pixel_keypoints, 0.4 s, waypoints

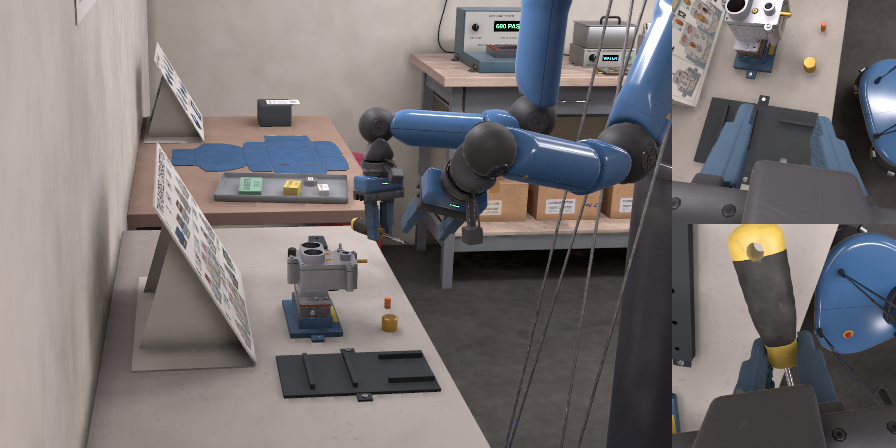R 91 19 2191, 3 98 20, 84 -14 53, 24. L 140 3 1655, -33 48 81, 94 21 26, 50. Base. Camera 746, 2 -95 -30

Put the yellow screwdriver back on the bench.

R531455529525535538535535529 L620443500 B500500500
